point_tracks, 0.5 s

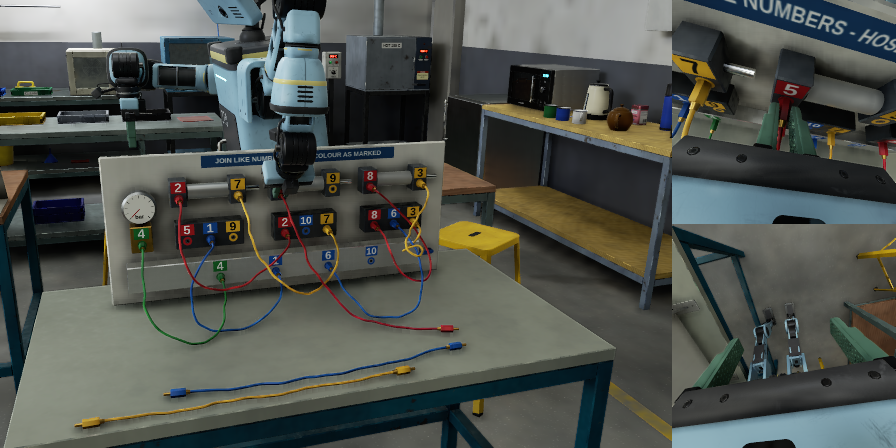R -588 -243 1879, -1 95 30, -32 -29 90, 110. L -131 -76 1551, -24 39 89, 95 -9 30, 14. Base. Camera 671, 1 -95 -30
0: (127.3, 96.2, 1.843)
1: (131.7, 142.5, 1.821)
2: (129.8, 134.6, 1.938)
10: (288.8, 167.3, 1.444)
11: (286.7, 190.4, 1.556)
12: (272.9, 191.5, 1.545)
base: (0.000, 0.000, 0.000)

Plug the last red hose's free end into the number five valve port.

0: (127.2, 96.3, 1.843)
1: (131.6, 142.5, 1.821)
2: (129.7, 134.7, 1.938)
10: (289.0, 166.9, 1.444)
11: (289.2, 189.8, 1.557)
12: (270.4, 191.3, 1.543)
